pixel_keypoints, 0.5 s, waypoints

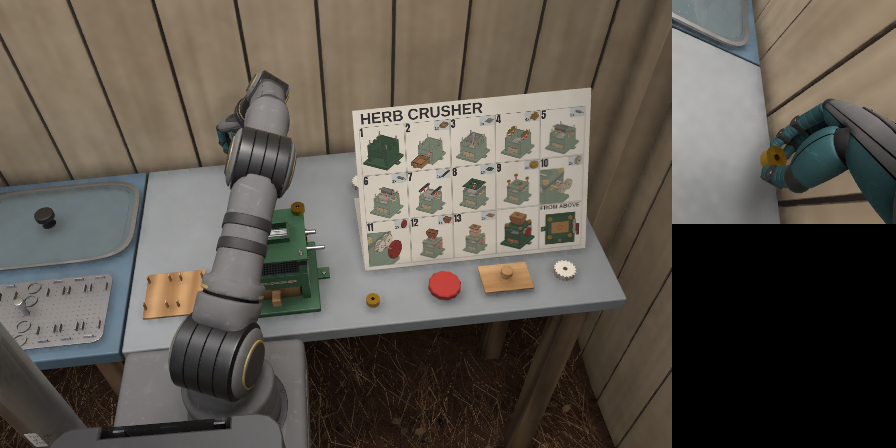R -207 -147 1320, 5 66 75, -82 -40 41, 17, tips 12 22 104, 18 52 106, 3 51 105. Base. Camera 956, -5 -66 -75

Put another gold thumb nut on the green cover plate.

R390324500404395502397390497t503515496i499488496m500496499 B499500500
